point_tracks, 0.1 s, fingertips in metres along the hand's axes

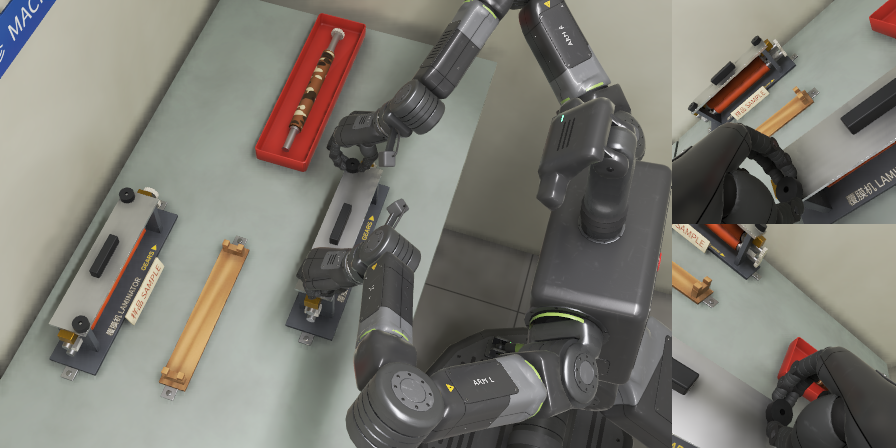R 33 -112 1637, 0 52 85, -94 -29 18, 19, tips 15 32 124, 23 64 124, 7 66 125, -10 40 63, -21 39 57. L -12 106 1502, 0 52 85, 94 30 -18, 19, tips 17 -30 124, 24 -63 125, 6 -65 125, -9 -41 61, -21 -40 55. Base. Camera 1456, 1 -52 -85
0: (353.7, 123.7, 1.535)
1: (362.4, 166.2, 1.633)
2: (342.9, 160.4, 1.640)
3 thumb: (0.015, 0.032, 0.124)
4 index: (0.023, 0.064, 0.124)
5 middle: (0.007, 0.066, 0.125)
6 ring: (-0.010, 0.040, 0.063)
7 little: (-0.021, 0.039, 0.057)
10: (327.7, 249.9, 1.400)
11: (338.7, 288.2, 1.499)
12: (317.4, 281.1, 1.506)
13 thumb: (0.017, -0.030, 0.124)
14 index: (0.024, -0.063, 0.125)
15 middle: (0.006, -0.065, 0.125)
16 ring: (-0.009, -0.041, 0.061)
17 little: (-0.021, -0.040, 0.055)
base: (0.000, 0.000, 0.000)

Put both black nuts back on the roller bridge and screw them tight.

0: (352.8, 123.4, 1.532)
1: (355.9, 166.8, 1.630)
2: (346.7, 159.4, 1.639)
3 thumb: (0.019, 0.061, 0.111)
4 index: (0.021, 0.050, 0.119)
5 middle: (0.005, 0.050, 0.118)
6 ring: (-0.010, 0.040, 0.061)
7 little: (-0.020, 0.039, 0.054)
10: (327.9, 250.6, 1.398)
11: (332.8, 289.8, 1.496)
12: (322.5, 280.7, 1.505)
13 thumb: (0.015, -0.042, 0.121)
14 index: (0.023, -0.059, 0.124)
15 middle: (0.006, -0.058, 0.123)
16 ring: (-0.010, -0.041, 0.058)
17 little: (-0.020, -0.041, 0.054)
